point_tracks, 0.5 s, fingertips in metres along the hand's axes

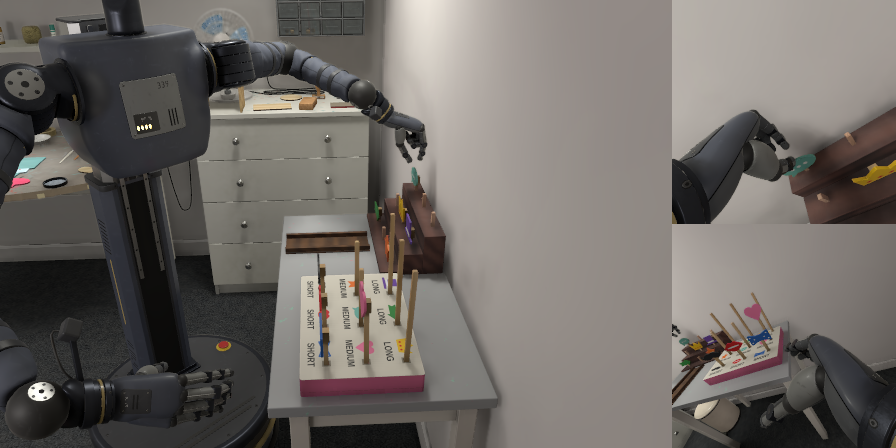R -224 234 844, 30 2 95, 95 5 -30, 96, tips 15 -12 123, 21 106 124, 4 106 125, -13 107 122, -28 104 102. L 214 -183 1457, 22 86 46, -97 22 6, 5, tips 15 -33 125, 16 -61 126, 6 -44 74, -10 -40 66, -21 -39 60. Base. Camera 719, -1 -89 -46
0: (143.6, 392.8, 0.730)
1: (161.1, 366.5, 0.861)
2: (225.3, 376.6, 0.826)
3 thumb: (0.015, -0.012, 0.123)
4 index: (0.021, 0.106, 0.124)
5 middle: (0.004, 0.106, 0.125)
6 ring: (-0.013, 0.107, 0.122)
7 little: (-0.028, 0.104, 0.102)
10: (406.5, 113.7, 1.402)
11: (409.0, 156.8, 1.458)
12: (418.0, 154.8, 1.456)
13 thumb: (0.015, -0.033, 0.125)
14 index: (0.016, -0.061, 0.126)
15 middle: (0.006, -0.044, 0.074)
16 ring: (-0.010, -0.040, 0.066)
17 little: (-0.021, -0.039, 0.060)
base: (0.000, 0.000, 0.000)

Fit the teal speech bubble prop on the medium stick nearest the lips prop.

0: (143.7, 393.3, 0.729)
1: (161.2, 366.9, 0.861)
2: (225.4, 377.0, 0.826)
10: (407.0, 120.2, 1.427)
11: (409.5, 162.4, 1.482)
12: (418.4, 160.4, 1.481)
13 thumb: (0.015, -0.032, 0.125)
14 index: (0.015, -0.061, 0.126)
